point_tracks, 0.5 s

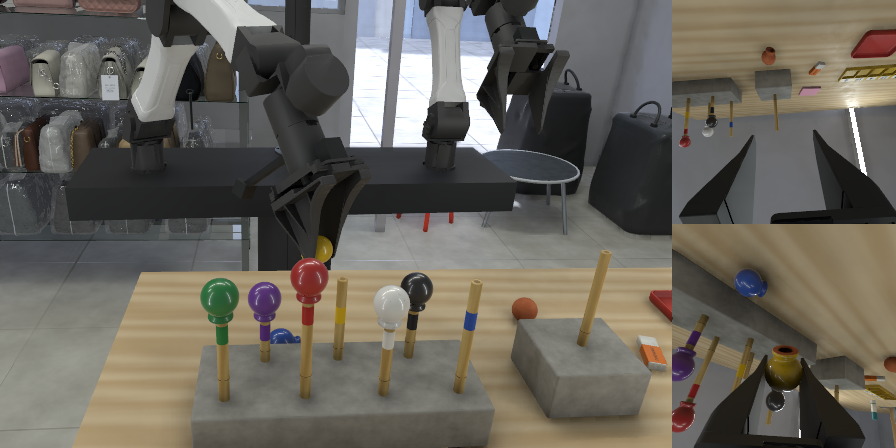R -22 35 727, 36 92 -15, 70 -16 70, 33. L 281 -150 895, 9 87 -48, 99 -1 16, 58. Camera 1252, 5 -91 -41
0: (284.2, 164.2, 0.745)
1: (301.7, 255.6, 0.709)
2: (332.3, 247.6, 0.745)
10: (501.0, 66.5, 0.952)
11: (542.2, 125.3, 0.901)
12: (494.6, 124.6, 0.889)

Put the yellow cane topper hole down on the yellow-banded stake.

0: (286.6, 162.3, 0.728)
1: (309.7, 241.3, 0.660)
2: (340.6, 237.1, 0.684)
10: (501.1, 66.4, 0.952)
11: (542.2, 125.3, 0.901)
12: (494.6, 124.6, 0.889)
